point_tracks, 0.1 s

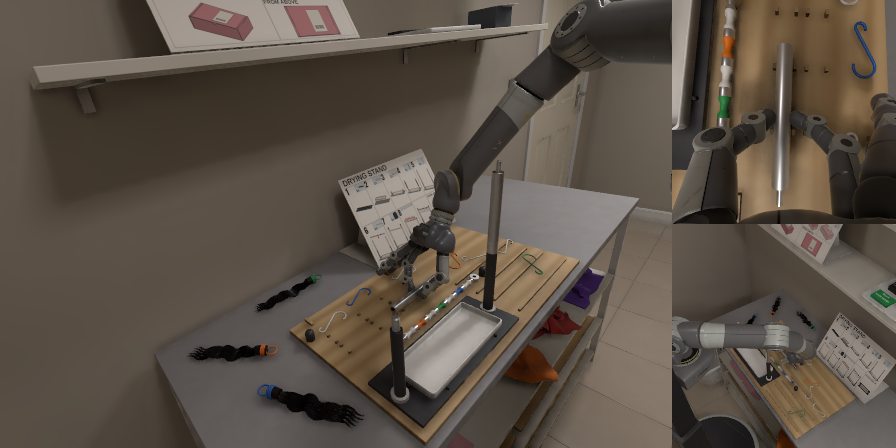R 214 164 911, -31 95 5, -65 -25 72, 15, tips 0 -22 176, 30 107 170, 0 16 178, -30 119 161. Base. Camera 588, -12 -90 -42
0: (431.7, 242.3, 0.905)
1: (422.3, 288.2, 0.899)
2: (411.4, 283.1, 0.924)
3: (0.000, -0.022, 0.176)
4: (0.030, 0.107, 0.170)
5: (0.000, 0.016, 0.178)
6: (-0.030, 0.119, 0.161)
base: (0.000, 0.000, 0.000)

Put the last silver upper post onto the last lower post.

0: (431.2, 239.4, 0.901)
1: (419.6, 284.5, 0.900)
2: (413.3, 281.6, 0.914)
3: (0.000, -0.006, 0.170)
4: (0.030, 0.099, 0.175)
5: (0.000, -0.006, 0.169)
6: (-0.030, 0.112, 0.166)
